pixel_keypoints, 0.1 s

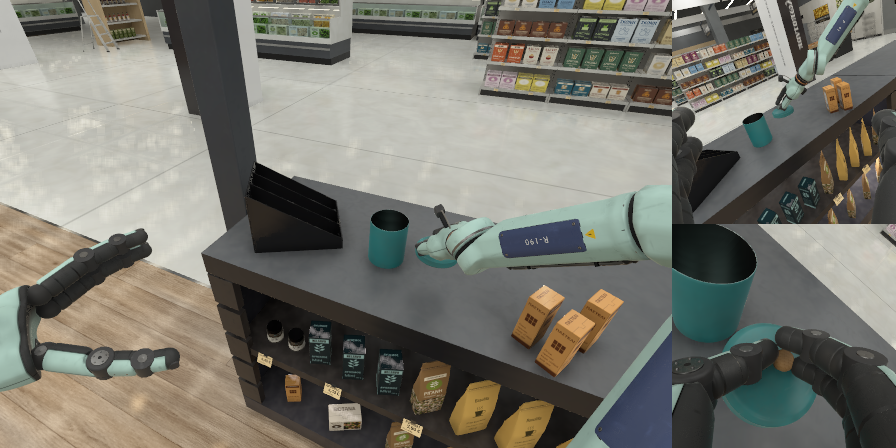R 258 38 870, 6 0 100, 92 -38 -6, 3, tips 0 -16 175, 15 1 175, -15 17 178. L -244 93 446, 86 -24 45, 48 69 -54, 152, tips 0 92 177, 15 -91 178, -15 -91 178. Camera 685, 0 -81 -58

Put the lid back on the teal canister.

R611496473597498476603495477t500513495i500497499m500484494 L194660500
